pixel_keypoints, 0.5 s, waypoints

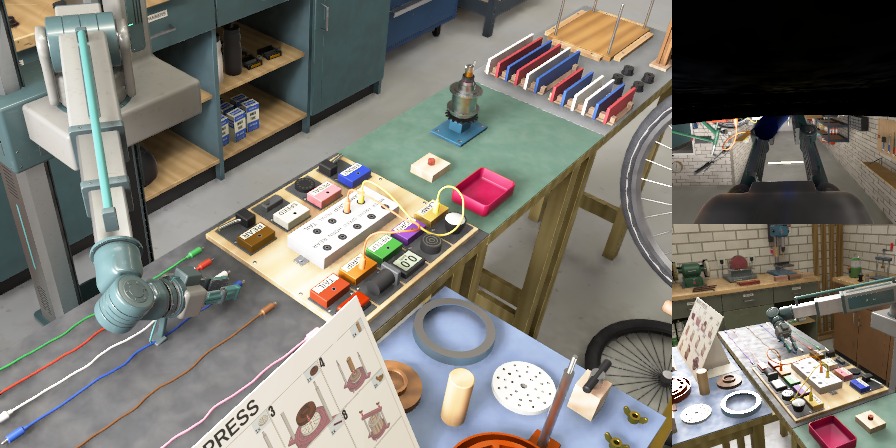R -199 115 1332, 57 -4 82, -75 -45 49, 20. Camera 960, 5 -77 -63

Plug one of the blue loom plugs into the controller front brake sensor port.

R340605501395601503384589499
